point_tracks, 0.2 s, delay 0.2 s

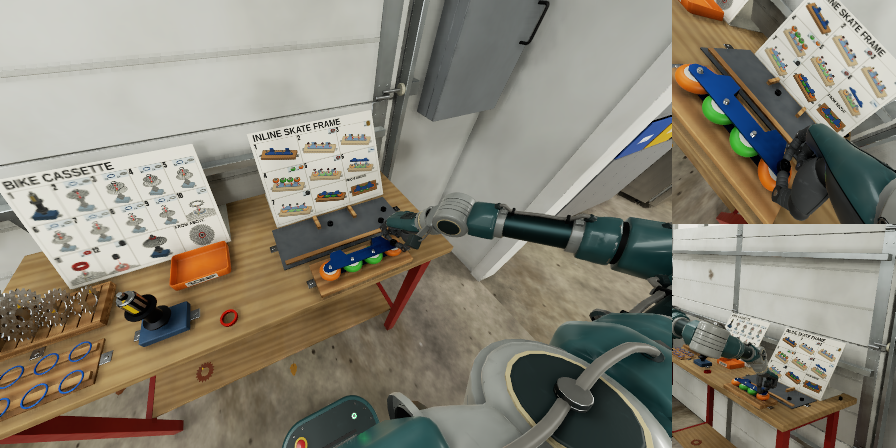R 169 58 657, 1 66 75, -64 -57 52, 6, tips 17 32 106, 18 61 108, 7 45 63, -10 42 56, -22 42 51. Base. Head -23 48. Camera 576, 0 -67 -74
0: (401.3, 214.4, 0.567)
1: (396.0, 245.6, 0.650)
2: (389.0, 240.0, 0.664)
3: (0.017, 0.032, 0.106)
4: (0.018, 0.061, 0.108)
5: (0.007, 0.045, 0.063)
6: (-0.010, 0.042, 0.056)
7: (-0.022, 0.042, 0.051)
base: (0.000, 0.000, 0.000)
head: (-0.396, 0.835)

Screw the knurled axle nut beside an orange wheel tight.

0: (401.0, 214.9, 0.567)
1: (393.2, 246.1, 0.649)
2: (391.3, 240.7, 0.663)
3: (0.018, 0.042, 0.100)
4: (0.020, 0.049, 0.101)
7: (-0.022, 0.042, 0.050)
head: (-0.394, 0.835)
